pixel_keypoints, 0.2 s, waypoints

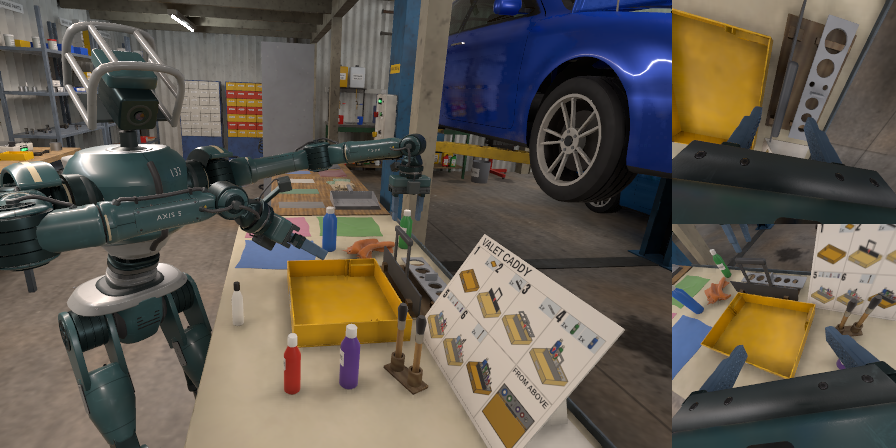R -68 44 873, 62 42 66, 61 27 -74, 110. L 208 -23 1202, -4 95 31, 99 -1 17, 60. Base. Camera 588, 4 -95 -31

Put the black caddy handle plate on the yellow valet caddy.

R427494500 L572441507579499506558499508 B500500500
